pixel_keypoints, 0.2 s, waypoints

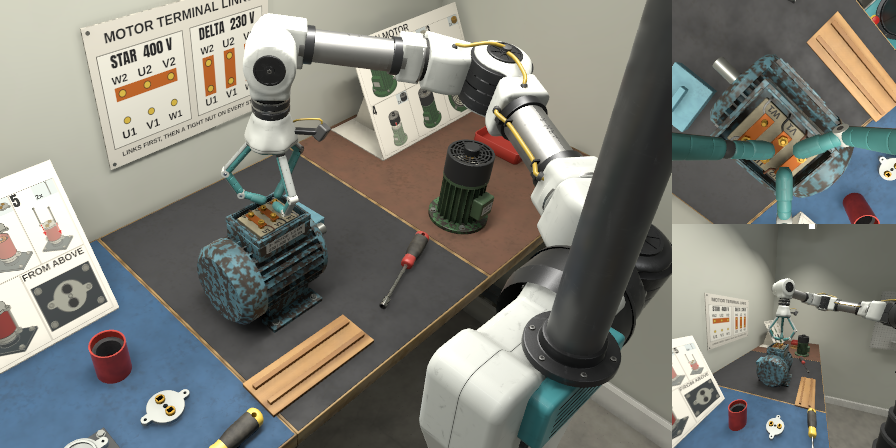R -112 -21 1147, -5 76 65, -50 54 -67, 19, tips 0 -16 167, 14 8 168, -13 8 168. Base. Camera 947, 5 -76 -65

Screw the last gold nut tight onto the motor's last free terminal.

R435397499441473498431489501t500500500i500500500m500500500 B511500500
